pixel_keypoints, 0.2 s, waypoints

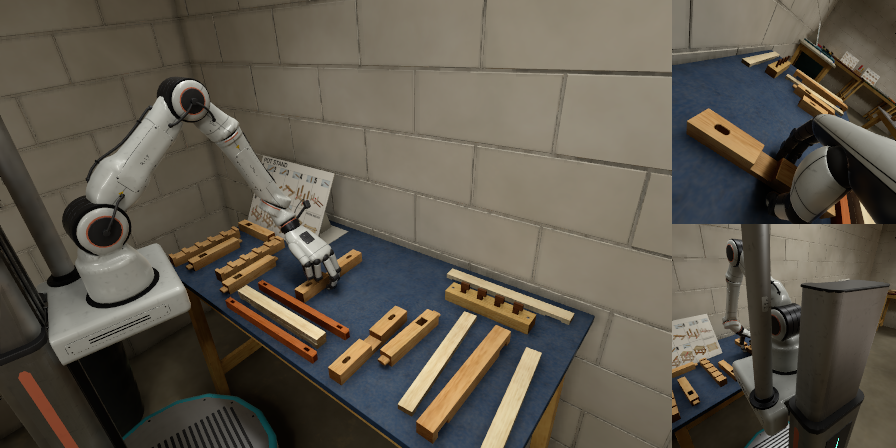R -43 178 1330, 14 86 49, 73 25 -64, 54, tips 21 28 176, 34 103 178, 9 103 177, -14 57 89, -30 55 82. Base. Camera 804, -10 -87 -47

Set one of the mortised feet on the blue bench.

R480535501477574503495587498t500498500i500500500m500500500r500500503l501501502
